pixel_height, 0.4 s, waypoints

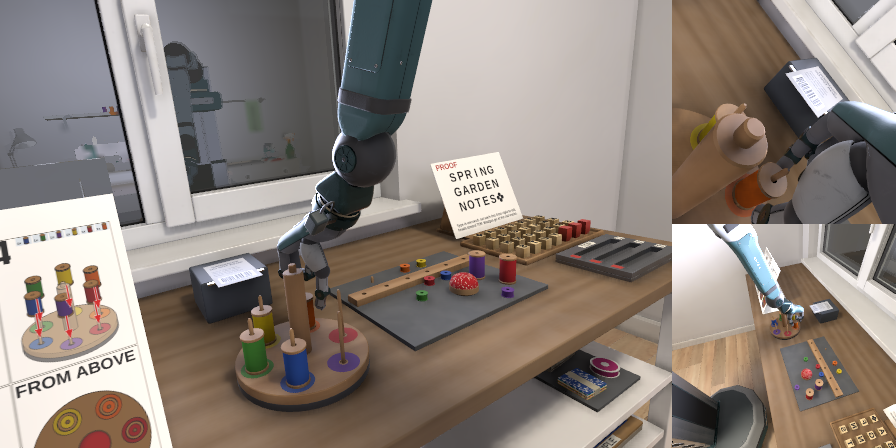R -66 252 542, 0 100 0, -76 0 66, 21, tips 15 21 125, 15 72 126, 6 43 72. Base. Camera 323, -2 26 97, 100 9 0

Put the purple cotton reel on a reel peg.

R385266078500528500501t500501500i500499500m500501503 B500500500
